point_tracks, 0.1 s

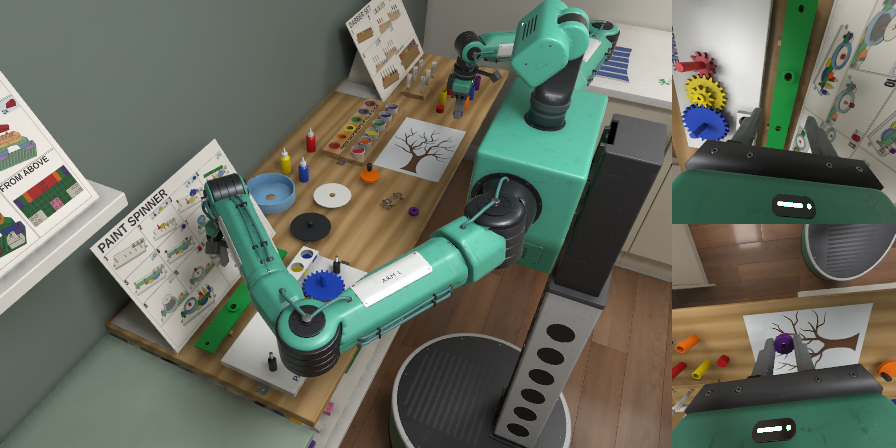R 376 -344 1722, 0 73 68, -36 64 -68, 27. L -217 93 1261, 0 73 68, -91 -28 31, 65. Base. Camera 1050, 0 -73 -68
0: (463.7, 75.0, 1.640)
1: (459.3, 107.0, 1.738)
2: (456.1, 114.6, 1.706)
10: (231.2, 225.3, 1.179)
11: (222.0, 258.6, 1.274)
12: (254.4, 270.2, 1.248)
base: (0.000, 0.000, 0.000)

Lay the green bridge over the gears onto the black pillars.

0: (463.7, 75.0, 1.641)
1: (458.4, 109.1, 1.729)
2: (457.0, 112.4, 1.715)
10: (232.0, 229.4, 1.187)
11: (222.8, 262.2, 1.282)
12: (255.0, 273.8, 1.256)
